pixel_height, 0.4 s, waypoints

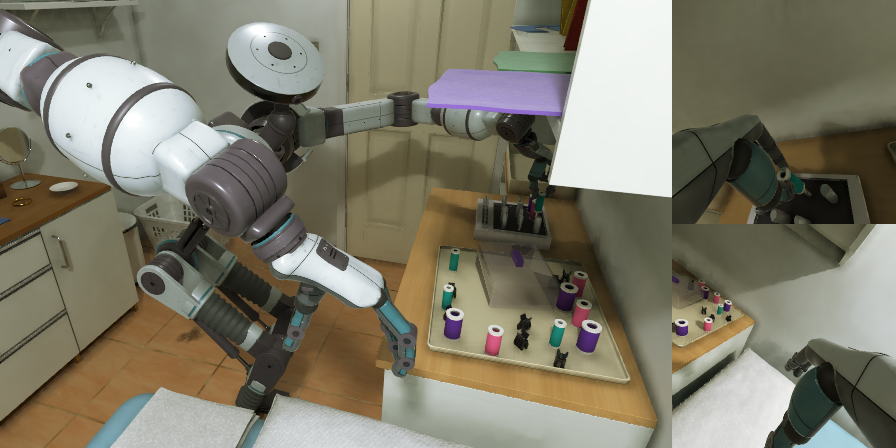R 12 411 455, 0 100 0, 98 0 -20, 119, tips 21 -14 152, 30 130 154, 6 130 155. L 638 558 1308, 3 100 1, -97 3 -23, 7, tips 21 -38 153, 24 -76 155, 9 -55 80. Base. Camera 701, 0 45 89, 100 0 0

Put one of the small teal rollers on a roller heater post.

R344346290 L538203103500500500493t502486496i502514496m500500500 B500500500
